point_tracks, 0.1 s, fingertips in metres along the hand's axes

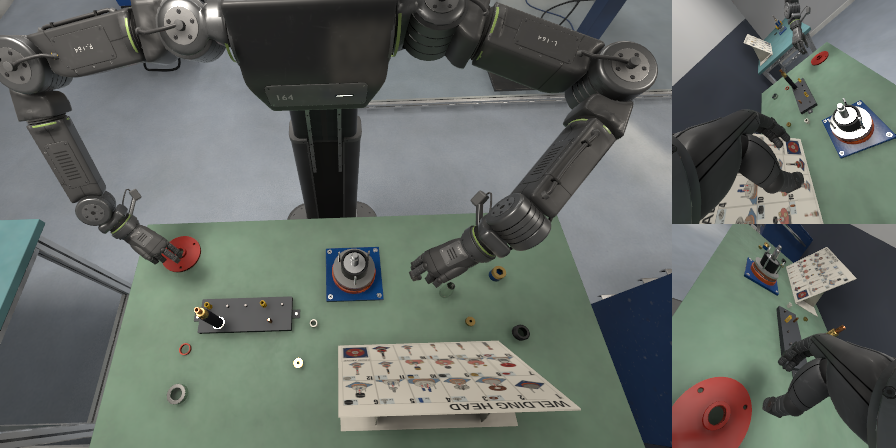R -445 75 892, 3 46 89, 87 43 -25, 46, tips 13 10 105, 20 68 106, 5 68 105, -8 34 56, -18 33 50. L 191 92 673, 2 46 89, 96 -25 11, 43, tips 13 -12 104, 20 -68 105, 5 -67 105, -9 -34 56, -18 -32 50. Base. Camera 936, -2 -46 -89
0: (143.8, 231.4, 0.786)
1: (159.0, 245.7, 0.901)
2: (177.2, 256.9, 0.884)
3 thumb: (0.013, 0.010, 0.105)
4 index: (0.020, 0.068, 0.106)
5 middle: (0.005, 0.068, 0.105)
6 ring: (-0.008, 0.034, 0.056)
7 little: (-0.018, 0.033, 0.050)
10: (446.0, 244.5, 0.567)
11: (444.3, 264.3, 0.676)
12: (415.1, 272.8, 0.670)
13 thumb: (0.013, -0.012, 0.104)
14 index: (0.020, -0.068, 0.105)
15 middle: (0.005, -0.067, 0.105)
16 ring: (-0.009, -0.034, 0.056)
17 little: (-0.018, -0.032, 0.050)
base: (0.000, 0.000, 0.000)

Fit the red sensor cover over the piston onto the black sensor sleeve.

0: (145.4, 227.7, 0.808)
1: (159.8, 241.9, 0.922)
2: (177.9, 252.7, 0.906)
4 index: (0.020, 0.069, 0.106)
10: (446.2, 244.6, 0.567)
11: (444.5, 264.4, 0.677)
12: (415.1, 272.9, 0.670)
17 little: (-0.018, -0.033, 0.050)
